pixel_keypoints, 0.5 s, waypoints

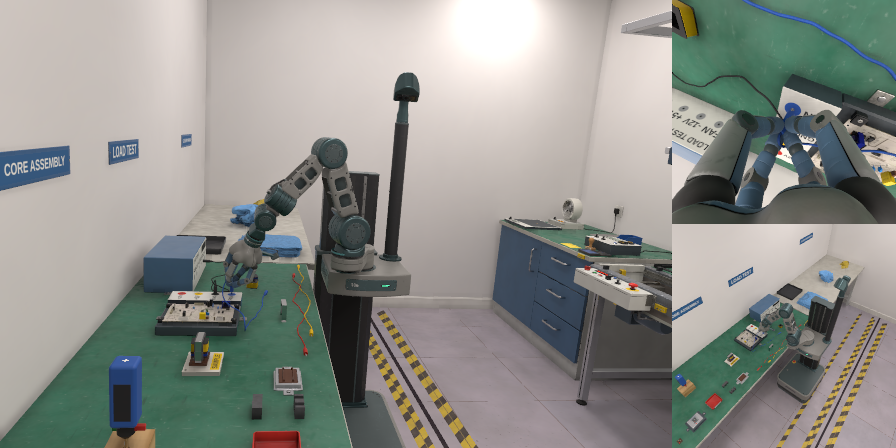R -346 189 1656, -48 81 35, -39 17 -91, 3, tips 0 -14 157, 15 0 157, 0 9 160, -10 0 160. Base. Camera 607, 6 -98 -18

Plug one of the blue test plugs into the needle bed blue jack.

R410545499397585498394587503t500528481i459500468m500454459r546500460
